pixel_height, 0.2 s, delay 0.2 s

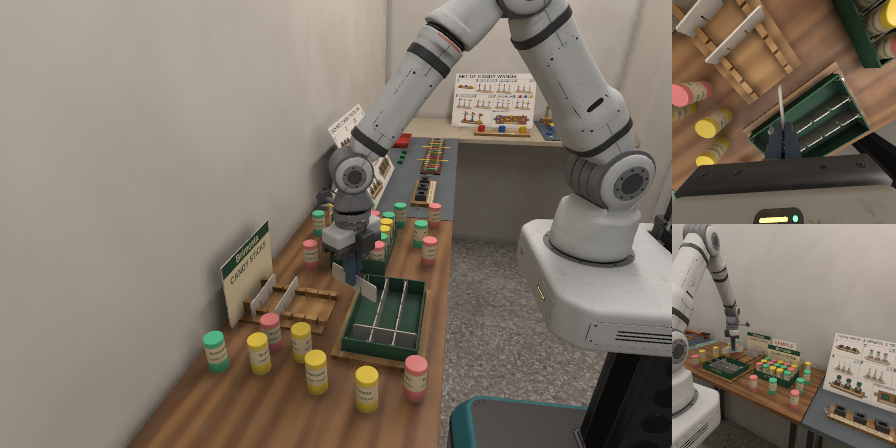R 17 456 662, 0 100 0, 75 0 67, 2. Base. Camera 569, -2 45 89, 100 4 0

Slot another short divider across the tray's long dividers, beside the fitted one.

R380291093500448500498 B500500500
